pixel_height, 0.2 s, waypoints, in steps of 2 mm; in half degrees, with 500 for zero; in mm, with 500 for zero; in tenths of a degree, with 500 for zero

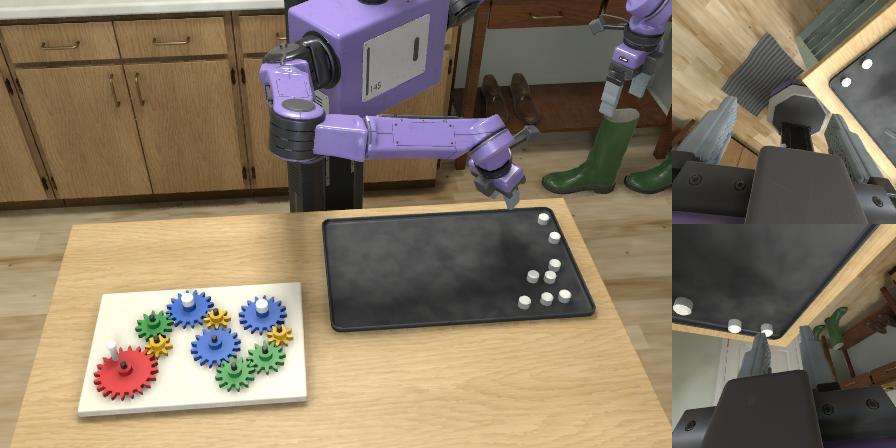R 332 934 1079, 34 89 30, -65 -1 76, 33. L 567 788 1205, 0 100 0, -75 0 -66, 94. Base. Camera 1912, 0 68 73, 100 1 0

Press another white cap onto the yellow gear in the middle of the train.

R534189487504504494500 L622098562 B500500500
